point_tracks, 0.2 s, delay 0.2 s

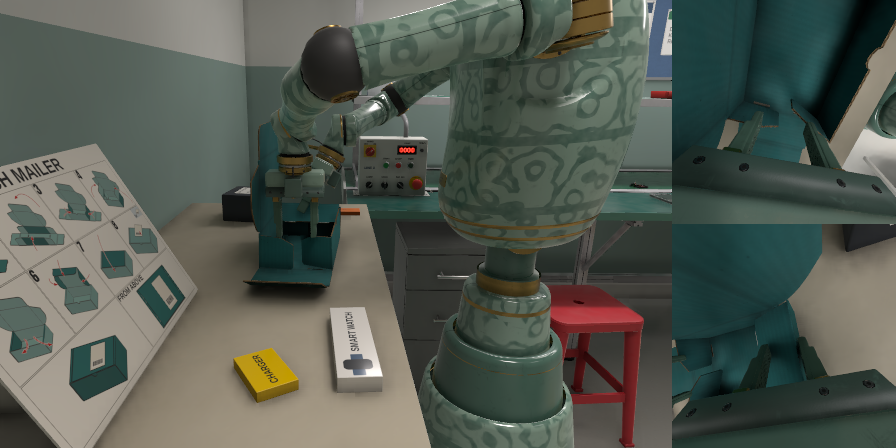R -78 -40 1164, -46 88 6, 6 -3 100, 39. L -79 13 960, 0 96 28, 100 1 -3, 57. Base. Camera 361, 1 -96 -28
0: (325.8, 162.4, 1.157)
1: (301.4, 206.5, 1.135)
2: (304.5, 206.5, 1.194)
10: (294.2, 170.2, 0.927)
11: (314.9, 229.7, 0.959)
12: (276.4, 229.4, 0.961)
base: (0.000, 0.000, 0.000)

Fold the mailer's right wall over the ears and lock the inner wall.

0: (325.4, 164.4, 1.156)
1: (301.1, 208.9, 1.136)
2: (304.2, 208.2, 1.196)
10: (294.9, 171.5, 0.929)
11: (314.9, 231.1, 0.961)
12: (276.6, 230.5, 0.963)
base: (0.000, 0.000, 0.001)
